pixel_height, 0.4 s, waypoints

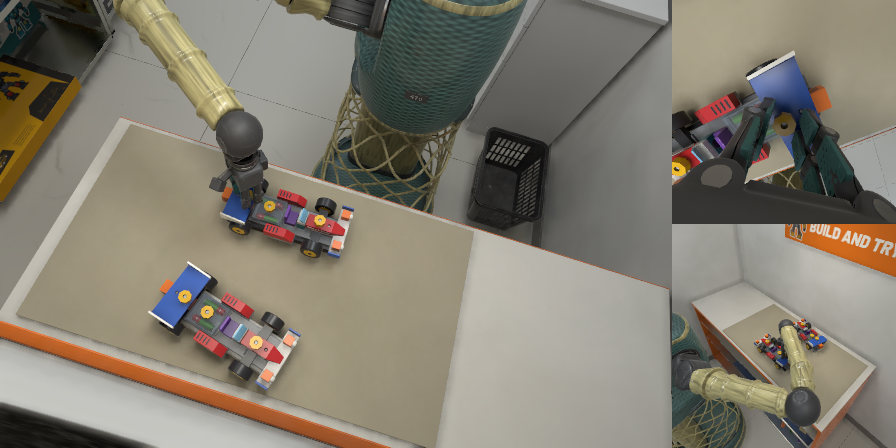R -102 971 503, 0 100 -1, -51 1 86, 34. Base. Camera 1083, 10 91 41, 99 -11 0

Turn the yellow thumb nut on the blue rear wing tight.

R246192112500406501500 B500500500
